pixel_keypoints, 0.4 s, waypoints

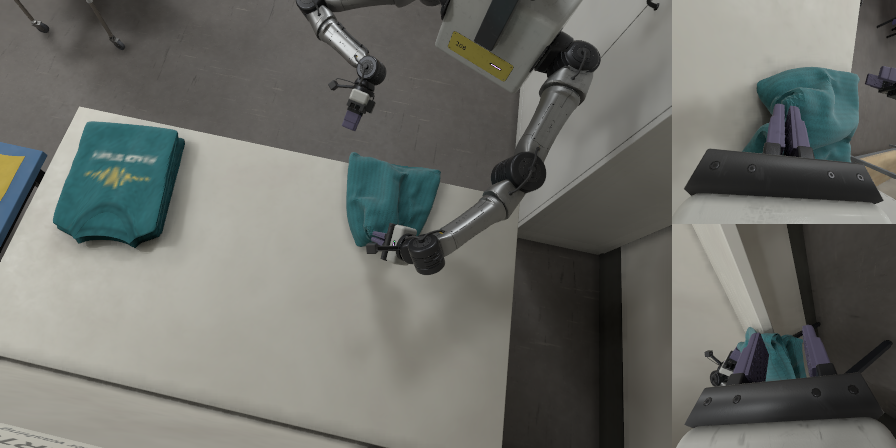R 44 -309 1311, -37 90 22, 17 -17 97, 45. L 118 37 1118, -54 -20 82, 24 -97 -7, 5. Base. Camera 1138, 3 -34 -94

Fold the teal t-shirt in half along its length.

R528296500 L571543509543518508540536509 B500500500
